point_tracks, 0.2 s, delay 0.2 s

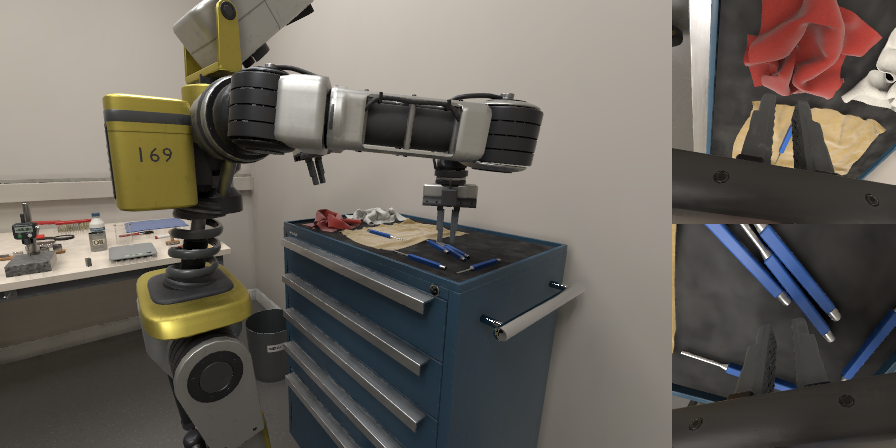R 253 30 731, 0 98 20, 94 7 -32, 16. L -54 -138 1012, 24 96 16, 77 -29 57, 16. Base. Camera 614, 0 -98 -20
0: (449.2, 183.5, 0.706)
1: (437.0, 235.3, 0.736)
2: (453.4, 236.7, 0.725)
10: (308.3, 141.8, 0.992)
11: (322.4, 178.3, 1.022)
12: (313.4, 180.7, 1.001)
base: (0.000, 0.000, 0.000)

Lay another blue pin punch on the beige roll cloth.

0: (462.7, 184.5, 0.677)
1: (450.1, 239.1, 0.702)
2: (466.5, 239.3, 0.700)
10: (308.3, 141.8, 0.992)
11: (322.5, 178.3, 1.022)
12: (313.5, 180.7, 1.001)
